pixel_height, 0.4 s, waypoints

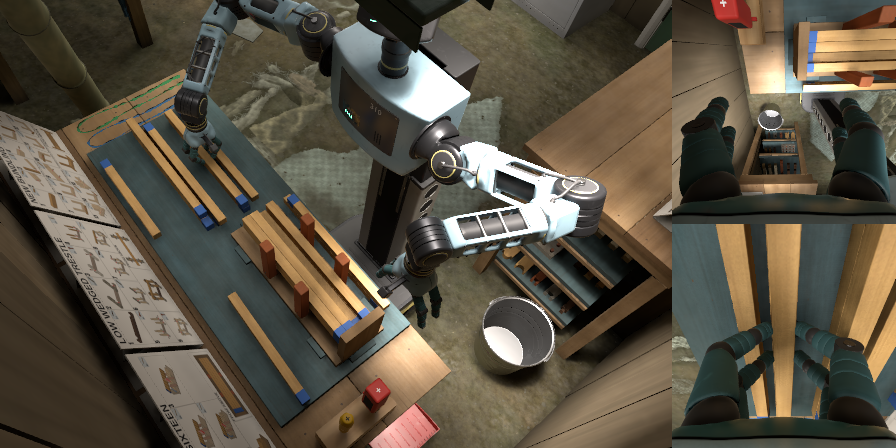R -321 1342 991, 0 100 0, -77 0 -63, 19, tips 19 -17 130, 19 18 131, -19 17 131, -19 -18 131. L 198 1042 438, 0 100 0, -60 0 80, 112, tips 19 66 131, 19 -66 131, -19 -66 131, -19 66 131. Base. Camera 1414, 4 87 50, 100 -5 0

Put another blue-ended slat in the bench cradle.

R202147105500499500485t500510496i500484494m500483493r500516494 L407292372501500500500i500500500m500500500r500500500 B500500500
